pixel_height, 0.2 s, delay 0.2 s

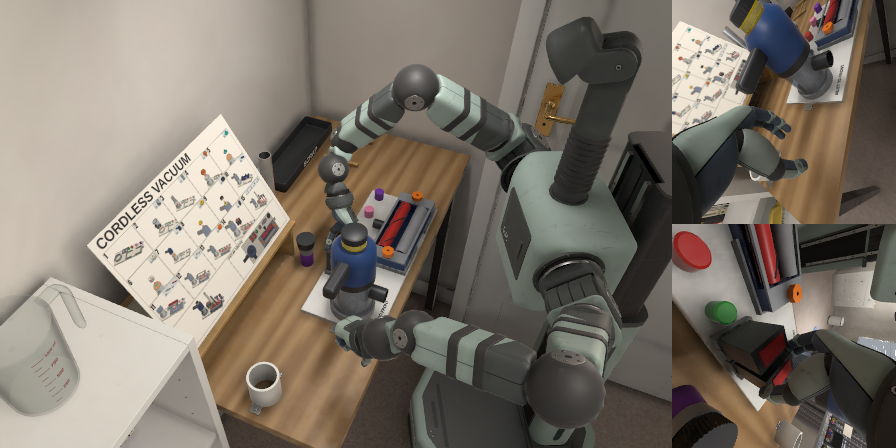R 5 1012 900, -42 83 -37, 87 24 -43, 46, tips 12 9 104, 20 68 105, 5 67 105, -8 37 47. L 35 950 596, 1 100 -1, 51 -1 -86, 42, tips 12 -12 104, 19 -66 105, 5 -66 105, -9 -34 56. Base. Camera 1092, 0 71 70, 100 0 0

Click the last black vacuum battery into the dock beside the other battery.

R339251082500500501504t500497500i500502500m500503500r500500500 L356350142500500500499t500500500i500499500m500501500r500500499 B500500500
